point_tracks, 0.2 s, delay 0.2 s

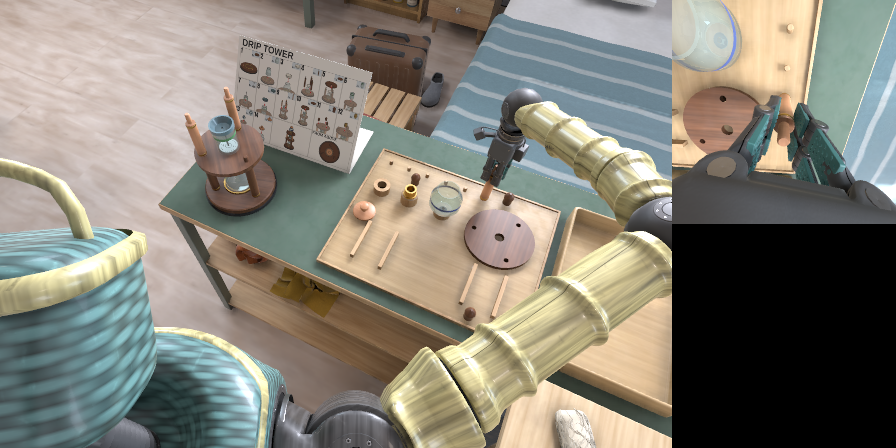R 423 -134 1209, 2 55 83, 64 -65 41, 20. Camera 1065, -2 -55 -84
0: (506.5, 141.6, 1.109)
1: (489.3, 177.7, 1.200)
2: (496.8, 168.7, 1.217)

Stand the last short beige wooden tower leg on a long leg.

0: (506.9, 140.2, 1.104)
1: (491.7, 174.2, 1.200)
2: (495.4, 169.7, 1.209)
